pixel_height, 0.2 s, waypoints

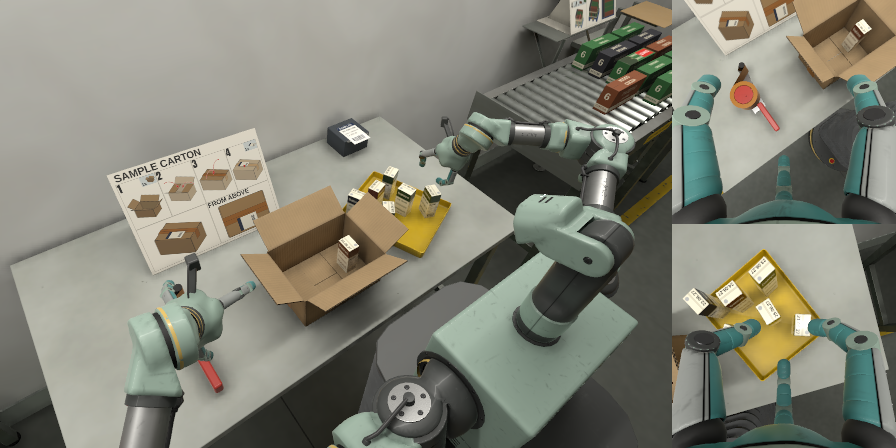R 337 779 941, -17 87 46, 96 25 -11, 61, tips 0 -38 146, 34 20 146, -33 19 146. L -187 669 388, -2 77 64, 86 -32 41, 142, tips 0 82 147, 71 -41 147, -71 -41 147. Base. Camera 1015, 4 74 67, 100 -6 0

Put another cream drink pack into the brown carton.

R441171193501505500500t500500500i500500500m500500500 L208308346 B500500500
